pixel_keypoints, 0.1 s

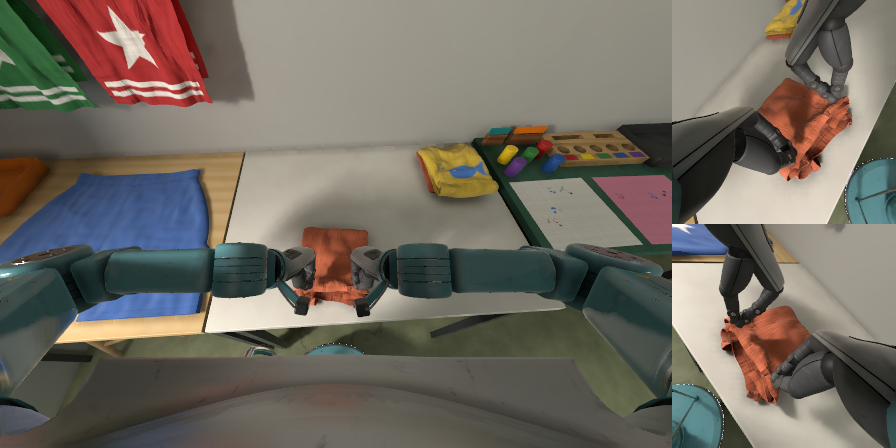R 53 135 502, -6 72 69, -36 -67 65, 0, tips 13 44 123, 21 47 125, 4 48 124. L -66 134 504, 6 72 69, -34 67 -66, 0, tips 15 -43 123, 22 -49 125, 7 -47 124. Base. Head 0 57. Camera 1346, 0 -54 -84

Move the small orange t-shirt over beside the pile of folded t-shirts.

R533523494525583494521569502t504513495i499493496m501497498 L458523495467581499471569499t504474486i497517491m498506496 B500500500 E499500
